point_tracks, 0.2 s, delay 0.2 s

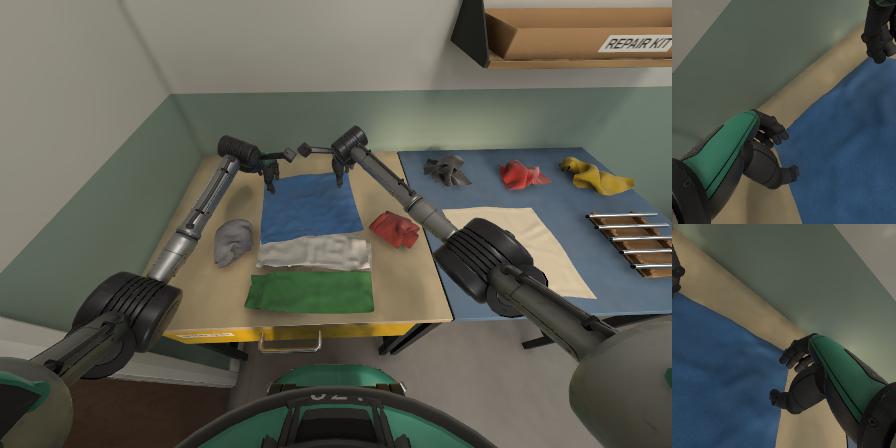R 9 -148 707, 0 57 82, -4 -82 57, 43, tips 15 18 124, 21 76 125, 4 76 125, -13 77 122, -28 78 109. L -193 -127 694, 0 57 82, 3 82 -57, 44, tips 15 -17 124, 21 -76 125, 4 -76 125, -13 -77 122, -27 -79 109. Base. Head 0 46. Camera 1303, 0 -61 -79
0: (338.6, 143.4, 0.608)
1: (338.4, 183.4, 0.689)
2: (337.5, 169.3, 0.725)
3: (0.015, 0.018, 0.124)
4: (0.021, 0.076, 0.125)
5: (0.004, 0.076, 0.125)
6: (-0.013, 0.077, 0.122)
7: (-0.028, 0.078, 0.109)
10: (262.3, 149.3, 0.596)
11: (271.2, 189.5, 0.676)
12: (273.9, 174.8, 0.713)
13: (0.015, -0.017, 0.124)
14: (0.021, -0.076, 0.125)
15: (0.004, -0.076, 0.125)
16: (-0.013, -0.077, 0.122)
17: (-0.027, -0.079, 0.109)
base: (0.000, 0.000, 0.000)
head: (0.000, 0.803)

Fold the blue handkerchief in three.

0: (338.8, 146.8, 0.614)
1: (338.6, 185.8, 0.696)
2: (337.7, 171.6, 0.731)
3: (0.015, 0.017, 0.124)
10: (262.9, 152.4, 0.601)
11: (271.8, 191.8, 0.682)
12: (274.4, 177.0, 0.718)
17: (-0.027, -0.078, 0.109)
